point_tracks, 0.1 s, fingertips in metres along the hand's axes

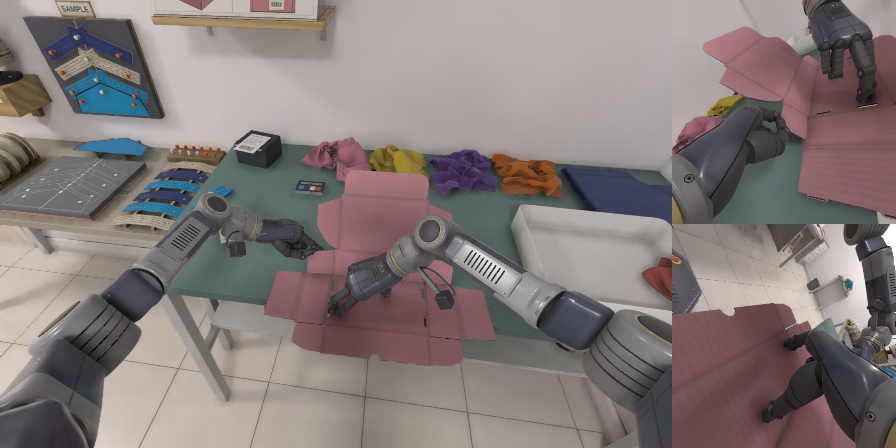R 55 169 719, -13 54 83, -94 21 -28, 96, tips 14 -14 122, 23 105 124, 7 107 125, -10 40 66, -21 39 60. L -85 86 798, 31 72 62, -89 46 -8, 0, tips 33 -79 94, 28 -106 124, 5 -40 64, -10 -37 58, -22 -38 55. Base. Head 8 42. Camera 1420, 0 -74 -67
0: (372.7, 278.6, 0.619)
1: (384.3, 293.4, 0.735)
2: (335.4, 308.3, 0.702)
3 thumb: (0.014, -0.014, 0.122)
4 index: (0.023, 0.105, 0.124)
5 middle: (0.007, 0.107, 0.125)
6 ring: (-0.010, 0.040, 0.066)
7 little: (-0.021, 0.039, 0.060)
10: (279.1, 222.9, 0.724)
11: (296.2, 260.8, 0.797)
12: (303.6, 257.0, 0.799)
13 thumb: (0.033, -0.079, 0.094)
14 index: (0.028, -0.106, 0.124)
15 middle: (0.005, -0.040, 0.064)
16 ring: (-0.010, -0.037, 0.058)
17 little: (-0.022, -0.038, 0.055)
base: (0.000, 0.000, 0.000)
head: (0.140, 0.732)

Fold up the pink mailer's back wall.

0: (372.2, 281.5, 0.627)
1: (384.1, 295.9, 0.742)
2: (335.6, 310.9, 0.710)
3 thumb: (0.016, -0.012, 0.123)
4 index: (0.024, 0.105, 0.125)
6 ring: (-0.011, 0.040, 0.066)
7 little: (-0.021, 0.039, 0.059)
10: (285.9, 225.4, 0.722)
11: (306.4, 261.9, 0.795)
12: (313.7, 258.0, 0.794)
13 thumb: (0.033, -0.078, 0.094)
14 index: (0.029, -0.110, 0.121)
16 ring: (-0.010, -0.038, 0.058)
head: (0.139, 0.731)
